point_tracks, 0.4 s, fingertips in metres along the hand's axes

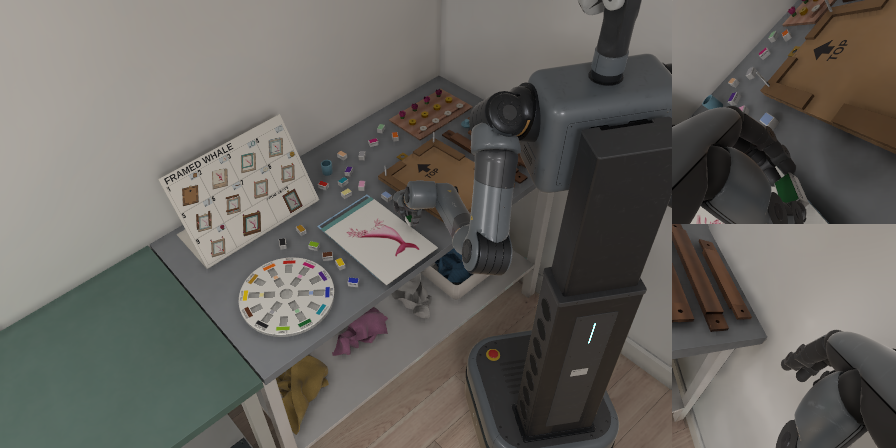R 750 -167 1884, 9 68 73, 28 -72 64, 96, tips 17 -13 122, 29 106 123, 6 107 125, -18 107 121. L 220 -19 1923, 10 68 72, 34 66 -67, 25, tips 17 -27 123, 25 -68 124, 6 -68 124, -13 -41 61. Base. Camera 2252, -10 -69 -72
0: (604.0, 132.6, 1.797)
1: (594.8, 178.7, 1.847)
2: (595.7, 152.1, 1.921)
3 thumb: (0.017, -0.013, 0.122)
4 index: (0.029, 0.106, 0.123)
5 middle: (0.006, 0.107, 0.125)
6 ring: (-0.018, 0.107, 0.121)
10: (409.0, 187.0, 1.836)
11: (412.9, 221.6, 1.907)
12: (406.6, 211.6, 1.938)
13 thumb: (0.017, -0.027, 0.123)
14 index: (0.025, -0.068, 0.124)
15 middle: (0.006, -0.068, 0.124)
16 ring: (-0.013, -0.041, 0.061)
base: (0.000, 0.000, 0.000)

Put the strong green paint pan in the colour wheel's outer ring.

0: (603.9, 132.6, 1.797)
1: (594.7, 178.7, 1.847)
2: (595.6, 152.1, 1.921)
10: (384.7, 199.6, 1.780)
11: (388.8, 233.1, 1.856)
12: (384.4, 226.2, 1.876)
13 thumb: (0.018, -0.040, 0.120)
14 index: (0.025, -0.061, 0.122)
15 middle: (0.006, -0.061, 0.122)
16 ring: (-0.013, -0.042, 0.057)
